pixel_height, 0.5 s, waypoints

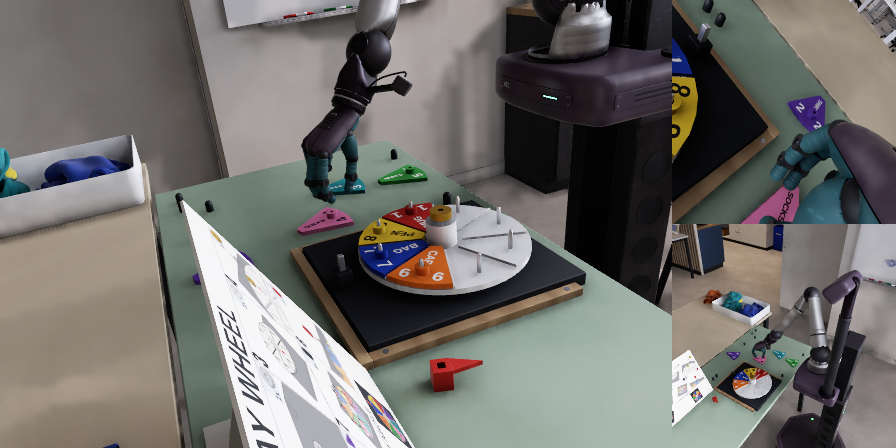R -43 372 869, 0 100 1, -77 1 -64, 30, tips 16 24 125, 24 69 125, 7 69 126, -10 41 66, -21 39 59. Base. Camera 448, -6 45 89, 99 12 0

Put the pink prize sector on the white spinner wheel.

R327195049499481500500t500500500i500500500m500500500r500500500l500500500 B500500500
